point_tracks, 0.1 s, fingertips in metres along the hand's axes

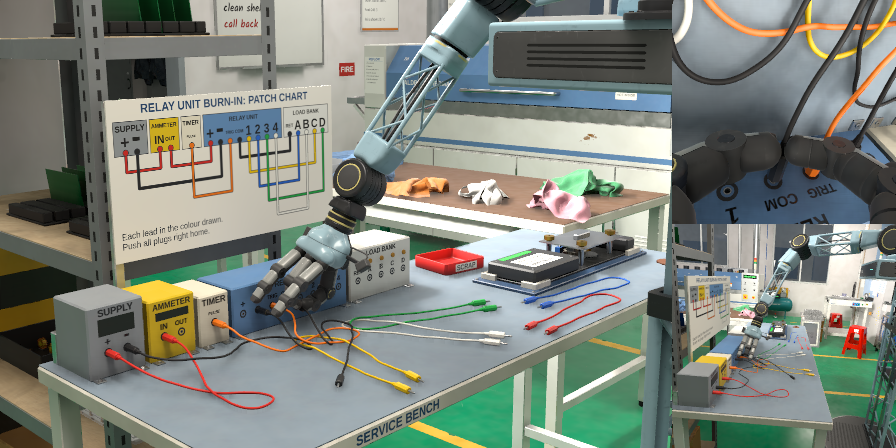R -75 166 1764, -44 89 6, -54 -21 -82, 1, tips 0 -14 158, 30 98 175, 0 10 160, -30 96 176. Base. Camera 571, -1 -98 -21
0: (323.8, 252.8, 1.756)
1: (300.3, 307.4, 1.773)
2: (294.1, 306.0, 1.755)
3 thumb: (0.000, -0.014, 0.158)
4 index: (0.030, 0.098, 0.175)
5 middle: (0.000, 0.010, 0.160)
6 ring: (-0.030, 0.096, 0.176)
base: (0.000, 0.000, 0.000)

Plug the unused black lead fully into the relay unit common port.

0: (321.1, 250.8, 1.764)
1: (297.2, 305.0, 1.780)
2: (291.5, 303.7, 1.764)
3 thumb: (0.000, 0.002, 0.147)
4 index: (0.030, 0.095, 0.176)
5 middle: (0.000, -0.016, 0.142)
